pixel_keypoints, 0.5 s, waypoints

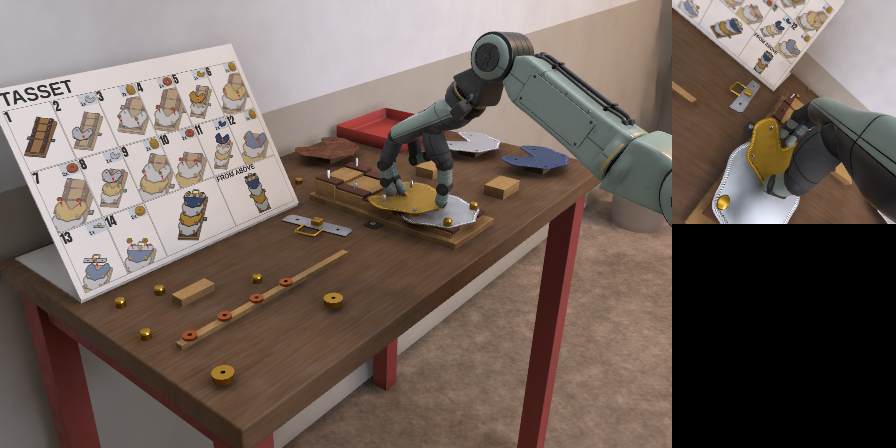R 131 -57 1098, 1 90 43, -80 -25 55, 67, tips 19 7 149, 30 96 150, 9 89 150, -13 51 68. Base. Camera 1277, -1 -90 -43

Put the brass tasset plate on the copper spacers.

R580344500605458495551437504t500498500i501512500m499519500r500497512 B500500500
